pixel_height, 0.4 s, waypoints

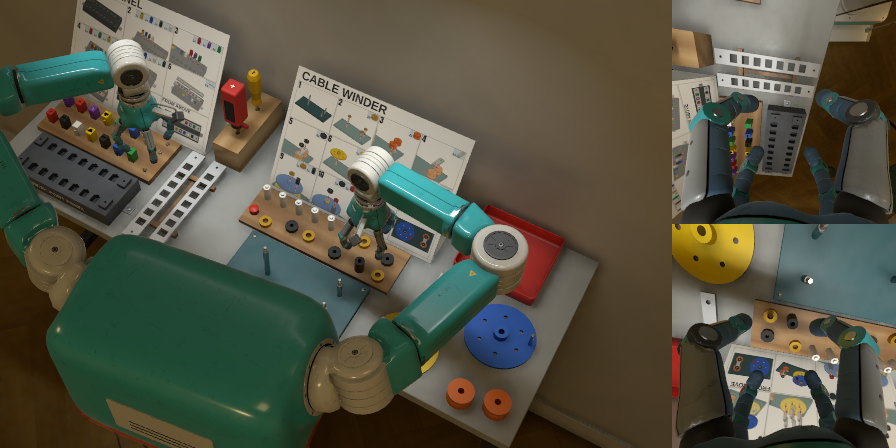R 75 1512 1022, 0 100 -1, -45 1 89, 77, tips 0 -49 123, 42 0 123, 0 42 123, -42 0 123. L -372 1408 1183, 0 100 -1, 39 -1 -92, 77, tips 0 49 124, 41 0 124, 0 -41 124, -41 0 124. Base. Camera 1675, 1 82 57, 100 -1 0

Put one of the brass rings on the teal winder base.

R378257086500523499471t500517500i487500500m500487500r513500500 L152166187501524500467t500483500i480500500m500520500r520500500
